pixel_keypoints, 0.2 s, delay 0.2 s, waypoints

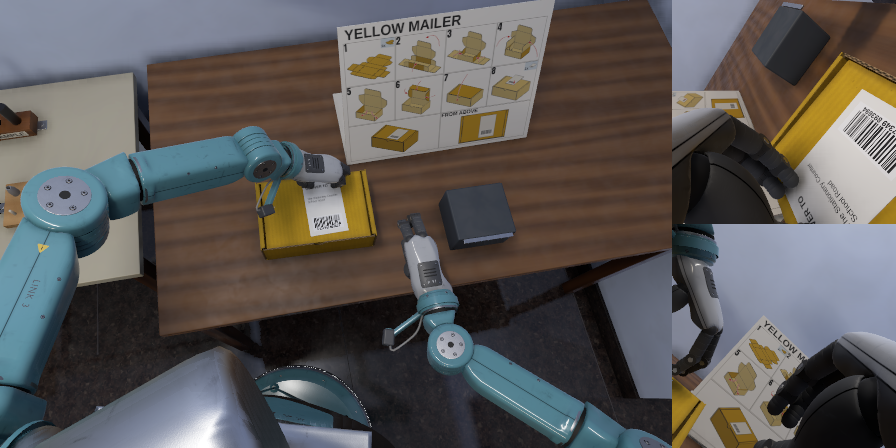R 125 20 849, -11 -40 91, -10 -90 -41, 22, tips 15 28 124, 21 65 126, 4 65 125. L -27 -82 948, -2 15 99, -99 14 -4, 32, tips 15 -23 124, 21 -69 126, 5 -70 125. Base. Camera 1736, 1 -34 -94

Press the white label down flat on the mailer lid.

R588564501569533502569498500t500500501i500500500m500500500 L486417501472442501499437502t500499500i500492501m500501500 B500500500
